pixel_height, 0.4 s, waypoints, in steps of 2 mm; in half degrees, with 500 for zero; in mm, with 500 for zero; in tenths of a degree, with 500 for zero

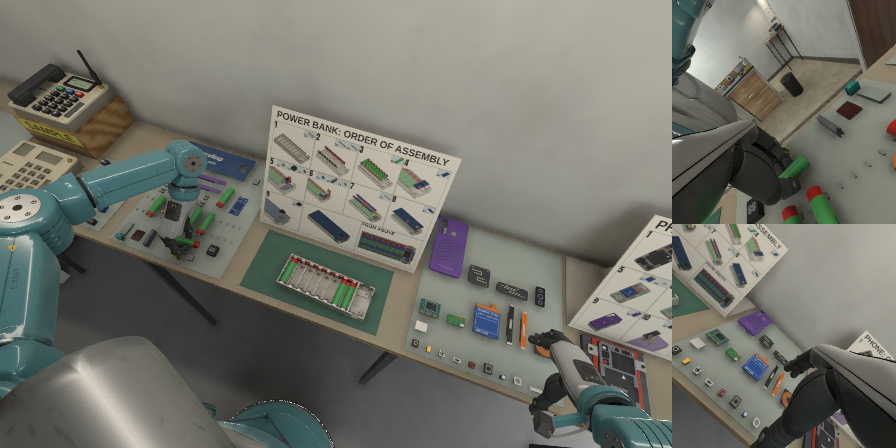R 382 613 76, 0 100 0, 33 0 94, 96, tips 15 -12 123, 21 106 124, 4 106 125. L -338 740 387, 0 100 0, 30 0 96, 14, tips 16 -33 124, 21 -62 125, 4 -61 125. Base. Camera 1620, 4 86 52, 100 -5 0

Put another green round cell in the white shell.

Rt500500500 L185235455500495501486t501491498i500505499m500503499 B500500500
